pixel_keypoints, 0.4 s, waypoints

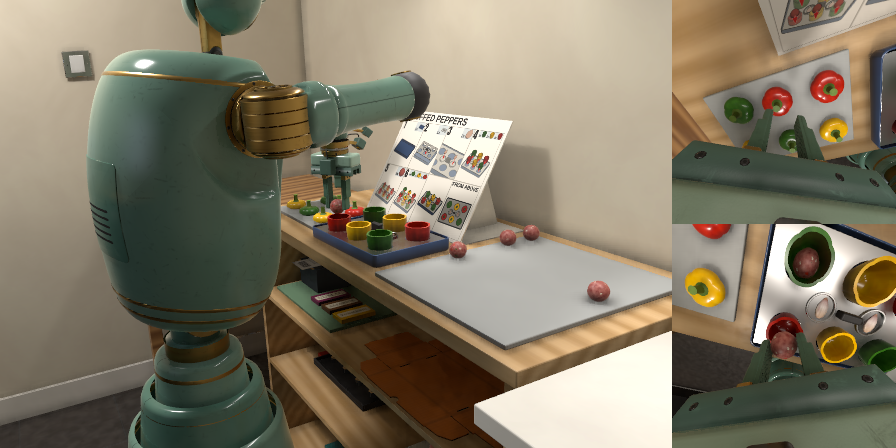R 4 -49 1475, 5 96 27, 85 10 -52, 34. L 8 -117 1707, 5 96 27, -7 28 -96, 31. Base. Camera 1244, -6 -96 -27

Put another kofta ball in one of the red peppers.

R499400502493473501510476503 L500371500 B500500500
